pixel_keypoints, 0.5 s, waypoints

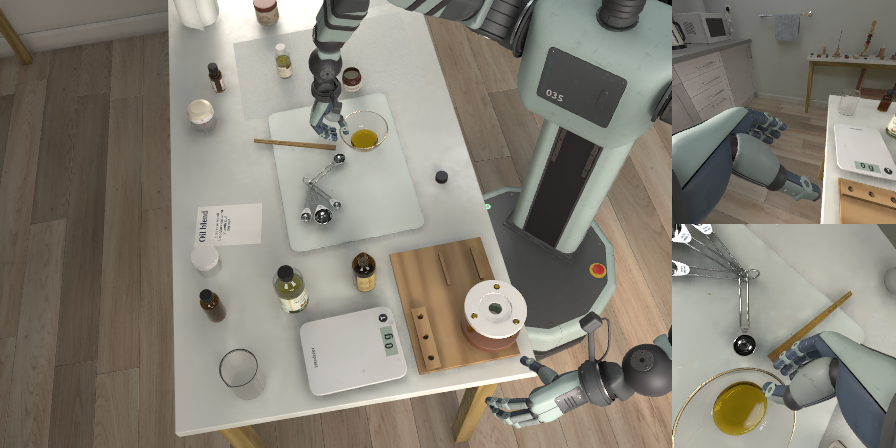R 8 -210 1463, 61 48 63, -79 29 54, 20, tips 13 24 104, 18 55 105, 4 58 105, -10 59 102. L 269 244 974, -49 -5 87, 67 -66 34, 75, tips 12 5 105, 18 -83 106, 3 -83 106, -10 -83 103. Base. Camera 1196, -7 -51 -86

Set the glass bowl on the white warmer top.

R472320503510362504499370502t499502501i500499501m500496500r500495500 L735769500688703499655767501t500499500i500501500m500500500r500500500 B500500500
